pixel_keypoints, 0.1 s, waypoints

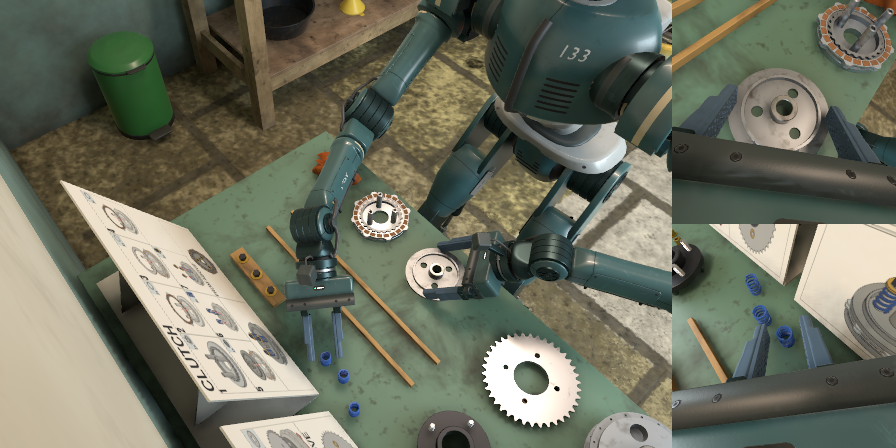R -18 210 904, 10 99 -3, -99 10 -8, 34. L 188 84 1010, -73 15 66, 34 -76 55, 97. Base. Camera 889, 0 -58 -81

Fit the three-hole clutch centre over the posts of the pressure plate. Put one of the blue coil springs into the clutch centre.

R481579499494686498482688501 L661556499605542489596593510 B500500500
